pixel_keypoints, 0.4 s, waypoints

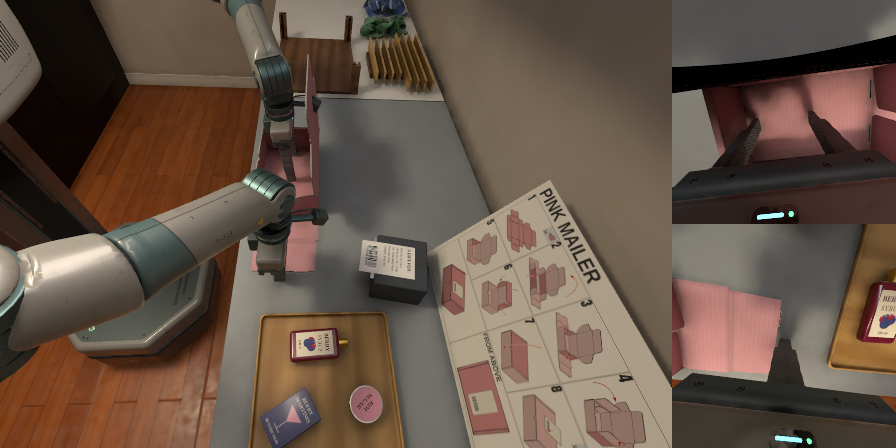R -124 113 707, -7 61 79, 3 79 -61, 0. L -124 -167 902, 4 58 82, 4 82 -58, 88. Base. Camera 660, 6 -58 -81

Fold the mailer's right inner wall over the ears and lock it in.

R439526508443563510443579505 L448362509454436506456391511 B500500500
